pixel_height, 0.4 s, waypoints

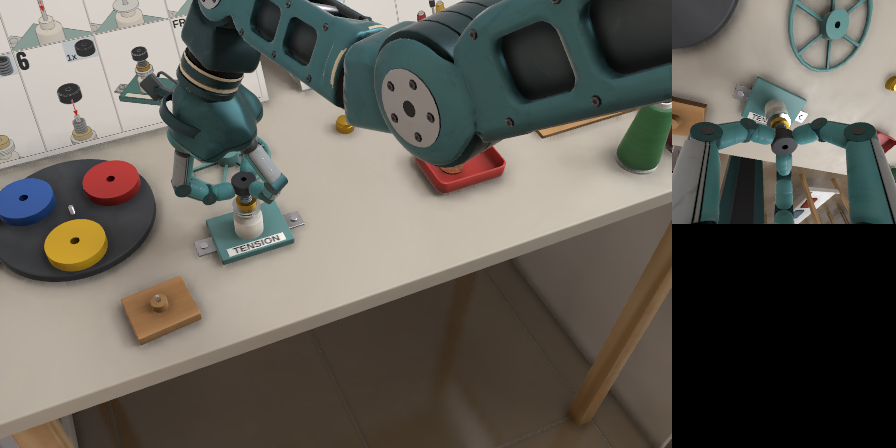R -93 571 566, 21 97 8, 90 -23 36, 22, tips 0 -20 135, 17 10 136, -16 9 135. Camera 648, 1 74 67, 100 -1 0

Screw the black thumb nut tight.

R245189078501589500486t500507496i490493492m510492491
